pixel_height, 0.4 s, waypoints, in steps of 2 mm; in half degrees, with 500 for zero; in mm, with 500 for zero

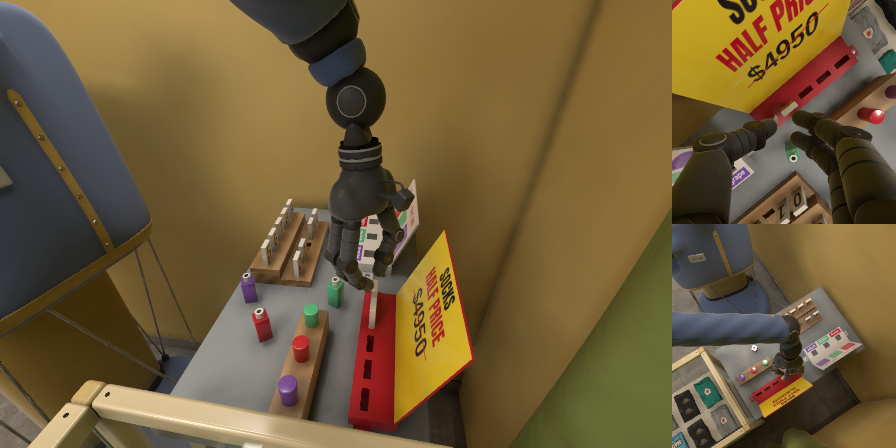R 49 338 380, 10 99 -14, -80 0 -59, 17, tips 0 -20 176, 15 19 178, -15 19 178. Camera 1308, -1 54 84, 100 2 0

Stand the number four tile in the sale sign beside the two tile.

R354246488505447491501t500500499i500500500m500500500
